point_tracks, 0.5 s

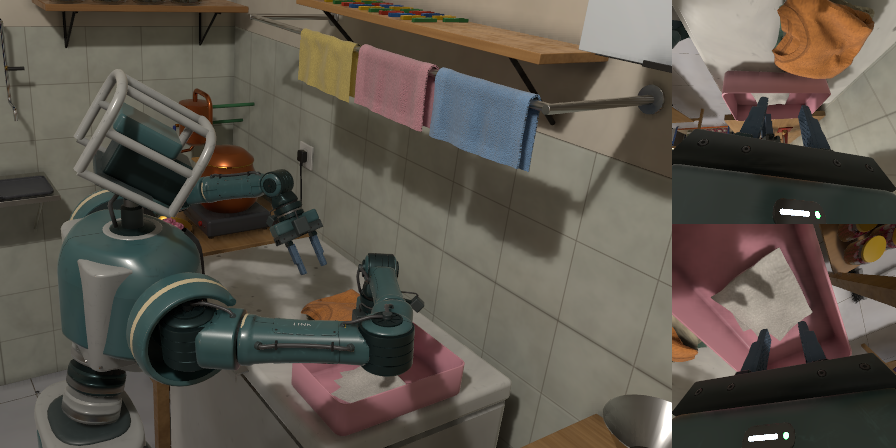R 72 281 1455, -7 92 38, 28 39 -88, 39. L -55 96 1626, 39 92 1, 84 -37 40, 44. Base. Camera 927, 8 -92 -39
0: (374.9, 306.8, 1.408)
1: (365.0, 349.1, 1.481)
2: (374.1, 364.9, 1.429)
10: (291.1, 217.1, 1.624)
11: (322.9, 258.9, 1.638)
12: (299.6, 269.5, 1.613)
base: (0.000, 0.000, 0.000)

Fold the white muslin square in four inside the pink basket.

0: (366.9, 310.1, 1.413)
1: (353.5, 352.9, 1.481)
2: (370.5, 367.0, 1.437)
10: (283.6, 212.9, 1.643)
11: (316.9, 253.3, 1.649)
12: (293.6, 264.1, 1.624)
